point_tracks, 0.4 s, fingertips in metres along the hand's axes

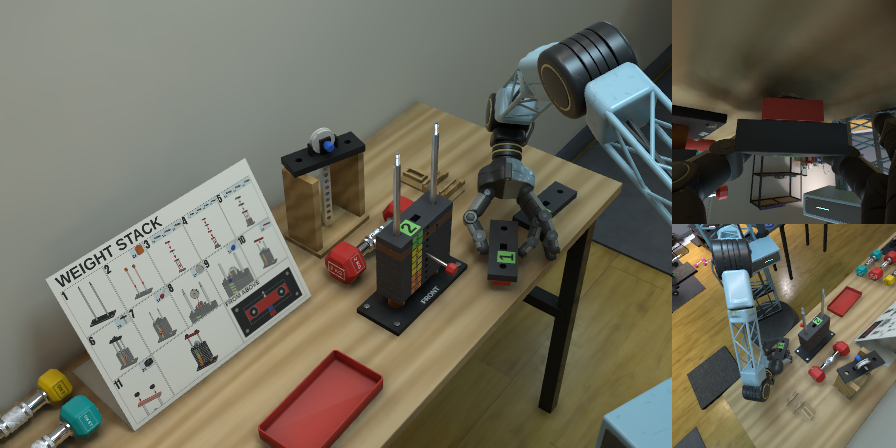R 331 42 1668, -8 97 -23, 99 5 -14, 54, tips 0 -40 175, 30 95 176, 0 38 178, -30 94 176. Camera 1186, -4 -75 -66
0: (504.7, 186.2, 1.696)
1: (483.5, 243.5, 1.673)
2: (521.7, 245.5, 1.663)
3 thumb: (0.000, -0.040, 0.175)
4 index: (0.030, 0.095, 0.176)
5 middle: (0.000, 0.038, 0.178)
6 ring: (-0.030, 0.094, 0.176)

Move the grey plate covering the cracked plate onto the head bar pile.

0: (504.8, 186.3, 1.696)
1: (481.3, 243.4, 1.674)
2: (524.2, 245.7, 1.662)
3 thumb: (0.000, -0.045, 0.175)
4 index: (0.030, 0.120, 0.161)
5 middle: (0.000, 0.042, 0.178)
6 ring: (-0.030, 0.120, 0.160)
